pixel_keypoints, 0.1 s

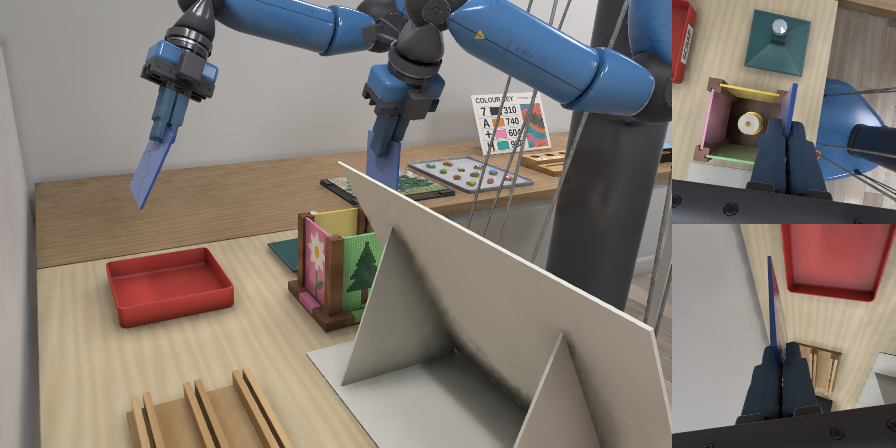R -250 -130 823, -21 96 -17, 76 27 59, 7. L 70 -116 836, -22 69 69, 89 -14 43, 7. Base. Camera 442, 3 -93 -36

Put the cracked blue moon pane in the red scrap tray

R349252500322360503334368497 L572284504552388502540389506 B500500500
